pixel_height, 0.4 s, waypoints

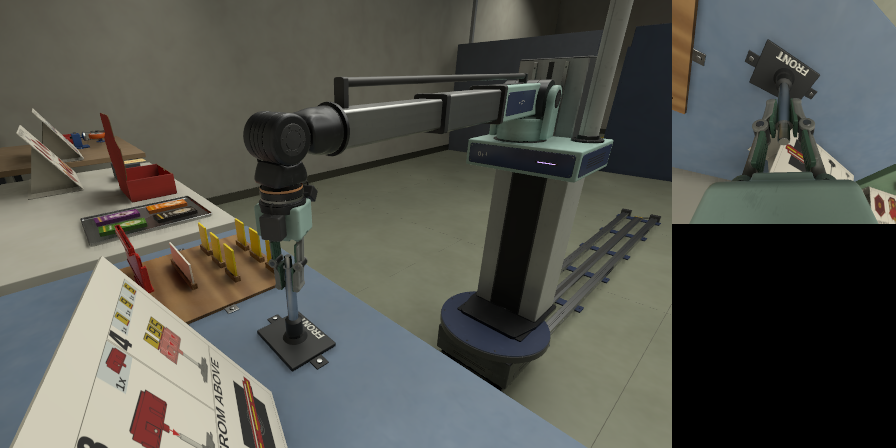R -84 301 488, 0 100 0, 95 0 -30, 17. Camera 419, -1 39 92, 100 3 0

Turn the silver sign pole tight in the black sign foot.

R289278118500530500483
